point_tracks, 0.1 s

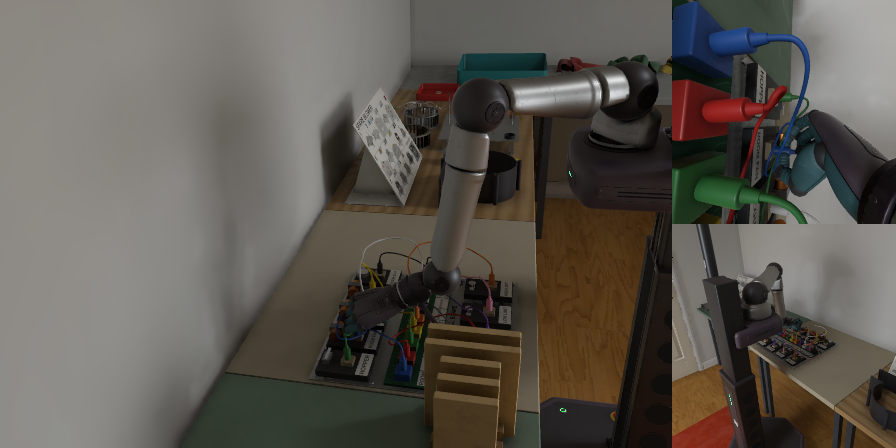R 41 226 1398, -40 41 82, -83 20 -51, 1, tips 16 35 106, 18 58 109, 6 45 63, -10 43 56, -22 42 51. Base. Camera 885, -6 -89 -46
0: (378.9, 310.5, 1.300)
1: (357.6, 325.4, 1.404)
2: (349.7, 328.2, 1.393)
3: (0.016, 0.035, 0.106)
4: (0.018, 0.058, 0.109)
5: (0.006, 0.045, 0.063)
6: (-0.010, 0.043, 0.056)
7: (-0.022, 0.042, 0.051)
base: (0.000, 0.000, 0.000)

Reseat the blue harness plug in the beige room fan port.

0: (379.5, 313.6, 1.304)
1: (357.9, 328.7, 1.407)
2: (350.4, 331.3, 1.397)
3: (0.021, 0.061, 0.087)
4: (0.024, 0.031, 0.088)
5: (0.006, 0.044, 0.064)
